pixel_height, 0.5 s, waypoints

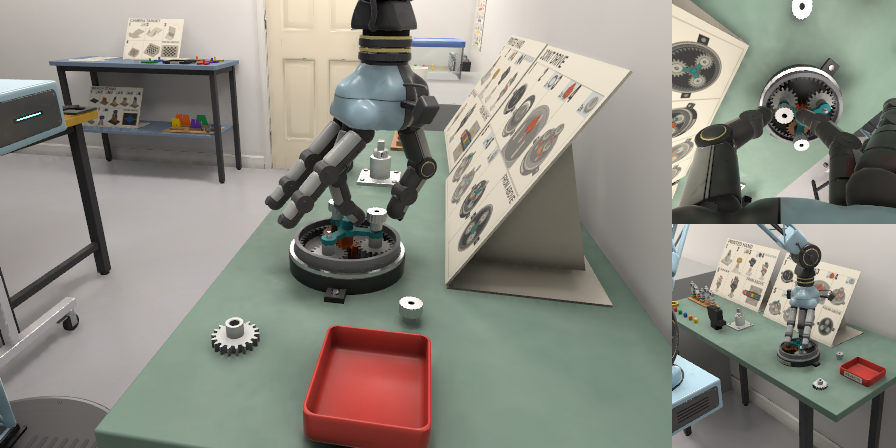R 54 226 573, -1 100 0, -93 -1 -36, 31, tips 0 -28 175, 30 125 157, 0 26 178, -30 125 157. Camera 313, 0 40 92, 100 -1 0

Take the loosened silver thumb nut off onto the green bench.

R375205088500497500491t500504500i500500500m500495500r500499500
